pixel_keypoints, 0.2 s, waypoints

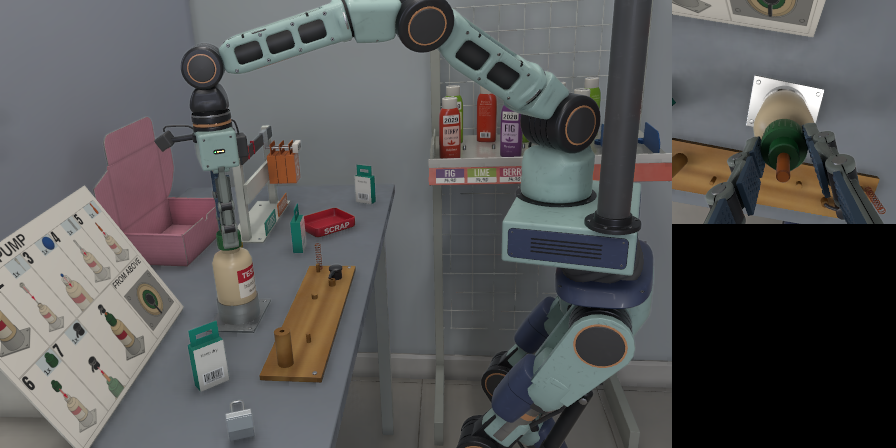R -188 11 1111, 7 93 36, -30 -33 90, 40. Base. Camera 574, -7 -93 -37

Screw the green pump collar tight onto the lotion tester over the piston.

R382412502392520503392503500 B500500500
